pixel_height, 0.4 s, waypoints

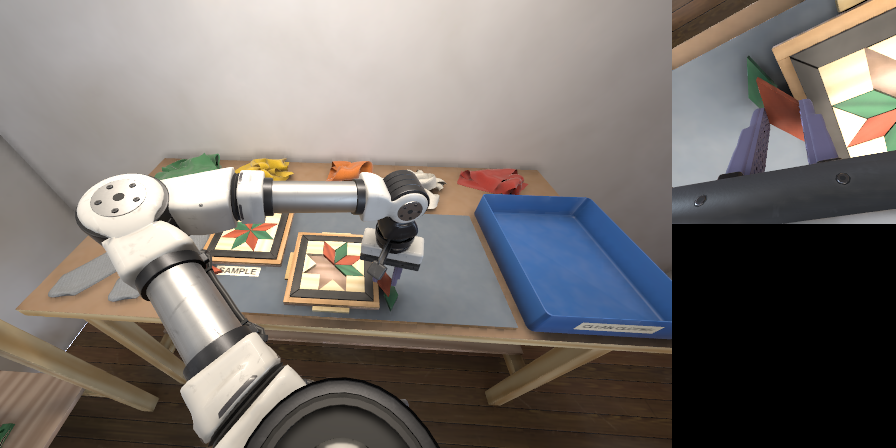R 106 481 319, 1 100 0, -97 1 25, 29. Base. Camera 545, 0 71 71, 100 0 0

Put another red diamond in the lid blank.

R343270059500479500497 B500500500
